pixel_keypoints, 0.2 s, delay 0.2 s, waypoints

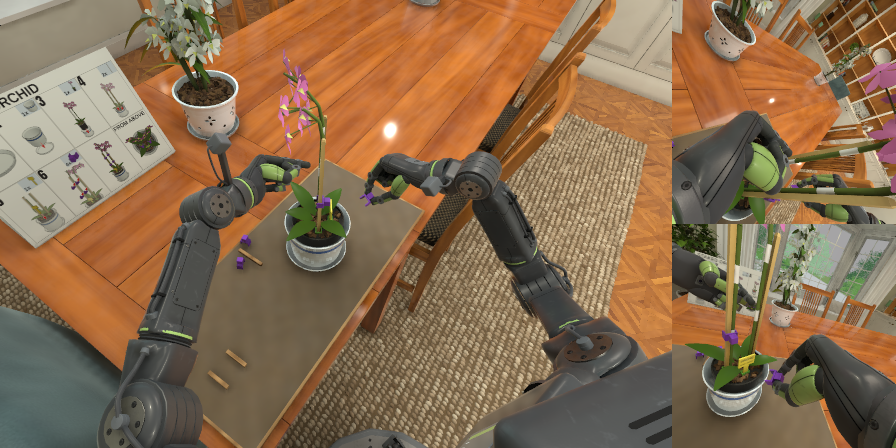R 76 -62 805, -52 52 68, -53 -82 22, 2, tips 16 34 124, 16 56 125, 6 45 63, -10 43 56, -22 42 51. L -61 -111 744, 91 -13 38, 40 50 -77, 0, tips 21 -45 80, 17 -48 125, 6 -44 74, -10 -40 66, -22 -38 60. Base. Camera 1573, 7 -60 -80

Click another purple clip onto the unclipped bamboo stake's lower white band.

R573391501532449488529440488t500510497i501491497m500499501r500500500l500500500 L406421500i500500500m500500500r500500500l500500501 B500500500
